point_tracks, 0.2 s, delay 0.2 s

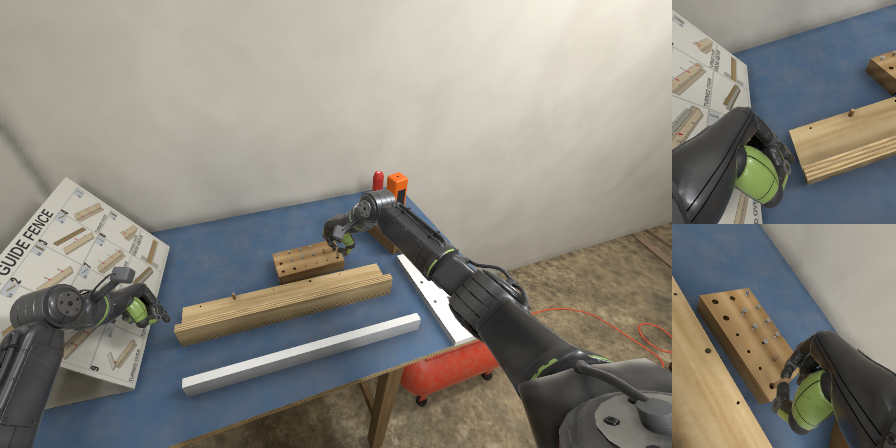R 4 73 848, 0 78 63, -71 -44 54, 0, tips 17 36 106, 19 54 108, 7 44 64, -10 41 57, -21 40 52. L -365 202 670, 44 68 59, 34 48 -81, 0, tips 21 -44 80, 17 -47 124, 6 -44 75, -10 -40 66, -22 -38 59. Base. Camera 1447, 0 -78 -63
0: (336.8, 214.8, 0.772)
1: (339.3, 251.9, 0.842)
2: (334.0, 248.3, 0.853)
3: (0.017, 0.036, 0.106)
4: (0.019, 0.054, 0.108)
5: (0.007, 0.044, 0.064)
6: (-0.010, 0.041, 0.057)
7: (-0.021, 0.040, 0.052)
10: (115.4, 286.3, 0.599)
11: (162.9, 321.3, 0.662)
12: (163.9, 314.5, 0.678)
13: (0.021, -0.044, 0.080)
14: (0.017, -0.047, 0.124)
15: (0.006, -0.044, 0.075)
16: (-0.010, -0.040, 0.066)
17: (-0.022, -0.038, 0.059)
base: (0.000, 0.000, 0.000)

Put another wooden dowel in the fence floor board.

0: (333.3, 201.4, 0.737)
1: (336.5, 241.2, 0.807)
2: (330.4, 237.7, 0.818)
3: (0.018, 0.039, 0.104)
4: (0.019, 0.050, 0.106)
5: (0.007, 0.045, 0.063)
6: (-0.011, 0.042, 0.056)
7: (-0.021, 0.041, 0.051)
10: (115.5, 286.2, 0.599)
11: (163.0, 321.3, 0.662)
12: (164.0, 314.4, 0.678)
13: (0.022, -0.044, 0.080)
14: (0.018, -0.048, 0.125)
15: (0.006, -0.043, 0.075)
16: (-0.010, -0.040, 0.067)
17: (-0.022, -0.038, 0.060)
